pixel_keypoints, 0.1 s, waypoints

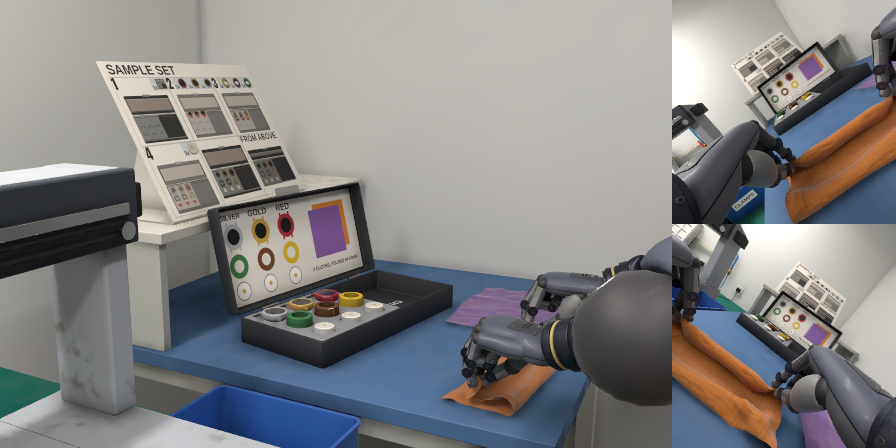R 309 170 1120, -50 80 32, -77 -58 24, 0, tips 15 41 125, 25 51 126, 3 46 125, -10 43 56, -22 42 51. L 196 205 954, -35 75 56, 65 63 -44, 0, tips 16 -41 125, 25 -52 126, 2 -47 126, -10 -43 56, -22 -42 51. Base. Camera 432, 0 -98 -20

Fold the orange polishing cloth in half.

R726569508699672501684660504t502519492i496490496m502492496r500500500l501499500 L672633514650745500635728504t500481493i497509497m502508495r500500500l501502502 B500500499
